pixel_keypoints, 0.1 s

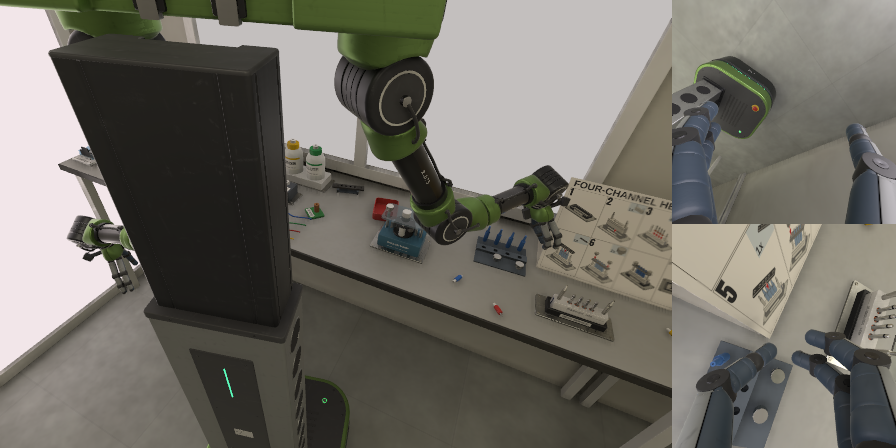R 642 54 1086, 39 84 38, 4 39 -92, 21, tips 0 -16 146, 12 30 146, -12 15 146. L -688 169 1187, 19 81 55, -31 -48 82, 126, tips 0 75 145, 12 -74 147, -12 -74 147. Base. Camera 1663, 4 -78 -63

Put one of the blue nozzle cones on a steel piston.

R688463547693506541699512550t500500500i500500500m500500500 L276532500 B500500500
